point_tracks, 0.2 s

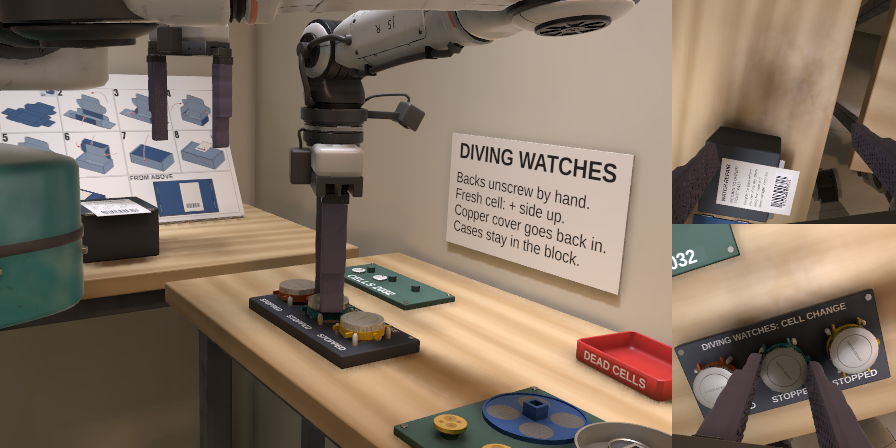R -8 76 793, -3 98 21, 12 21 -97, 44. L -222 -133 1089, -3 98 20, 78 15 -61, 128. Base. Camera 277, 3 -98 -20
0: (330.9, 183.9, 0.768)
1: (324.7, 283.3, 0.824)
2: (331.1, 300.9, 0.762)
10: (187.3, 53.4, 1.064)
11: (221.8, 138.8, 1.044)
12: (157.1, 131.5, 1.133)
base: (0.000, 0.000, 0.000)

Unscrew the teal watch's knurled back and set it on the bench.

0: (330.8, 184.7, 0.770)
1: (315.2, 286.3, 0.816)
2: (341.1, 299.3, 0.771)
10: (187.5, 53.0, 1.064)
11: (222.1, 138.5, 1.043)
12: (157.4, 131.1, 1.133)
